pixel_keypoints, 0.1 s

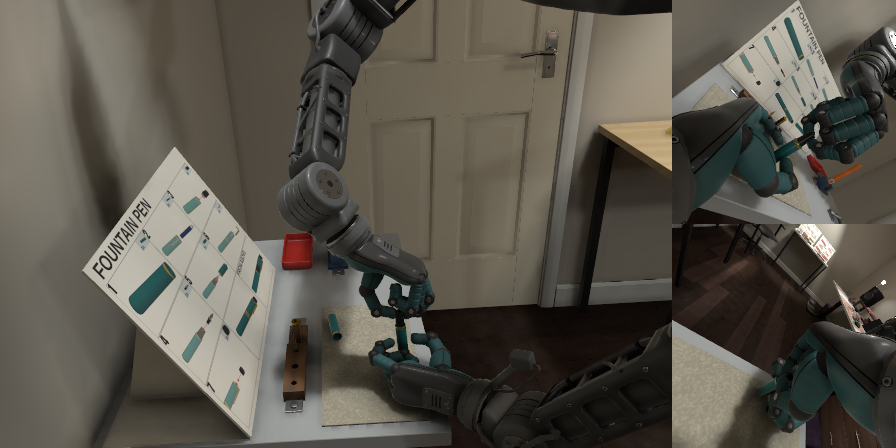R 93 138 796, 10 95 31, 99 -5 -14, 1, tips 19 34 106, 18 56 109, 7 45 63, -10 43 56. L 94 165 814, -19 -43 88, 98 -14 14, 12, tips 18 -28 106, 18 -66 108, 6 -43 74, -10 -40 66. Base. Camera 559, -6 -90 -44

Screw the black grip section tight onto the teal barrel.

R562531486559646494571646495t500509495i502489493m500500500r500500500 L591753500t500500500i500500500m500500500r500500500 B500500500
